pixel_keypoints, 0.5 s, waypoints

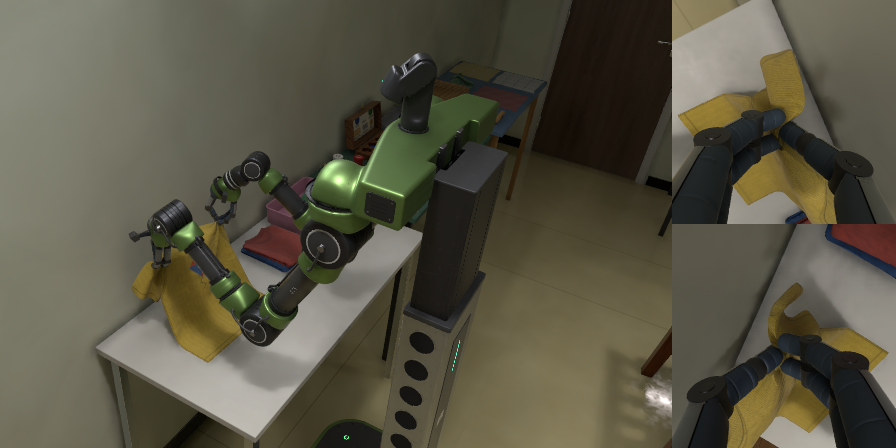R -361 -17 1927, -27 73 62, 96 19 19, 0, tips 0 -9 145, 12 4 146, -12 3 146. L -497 103 1723, -26 73 63, -45 -67 60, 0, tips 0 5 145, 12 -7 147, -12 -8 146. Base. Camera 1328, 8 -83 -55

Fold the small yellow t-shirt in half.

R394414486380454487388458489t500524487i500483491m500481490 L329472484320512486322520487t500477486i500520490m500518491 B500500500
